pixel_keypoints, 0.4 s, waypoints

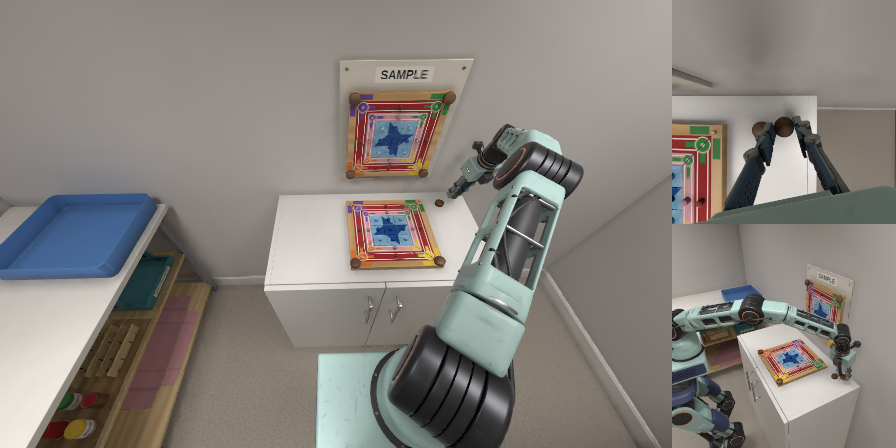R 464 -124 942, -8 40 91, 96 -22 18, 33. Base. Camera 1509, 0 -63 -77

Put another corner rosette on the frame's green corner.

R618419474598449480603448474
